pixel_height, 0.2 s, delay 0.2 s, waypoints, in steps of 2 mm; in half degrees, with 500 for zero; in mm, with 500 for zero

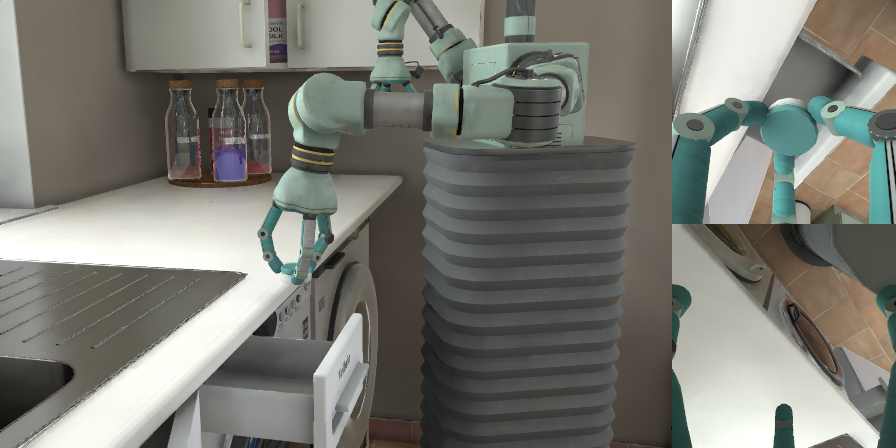R 124 85 1584, 0 100 0, 14 0 -99, 142, tips 0 -82 147, 71 41 147, -71 41 147. L -65 261 964, -19 98 4, 69 10 72, 39, tips 0 29 146, 19 -11 146, -27 -15 146. Camera 1309, 0 20 98, 100 1 0

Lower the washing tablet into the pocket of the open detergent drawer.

R389122612500500500500 L302296508500500500485t500488496i486507494m516511493
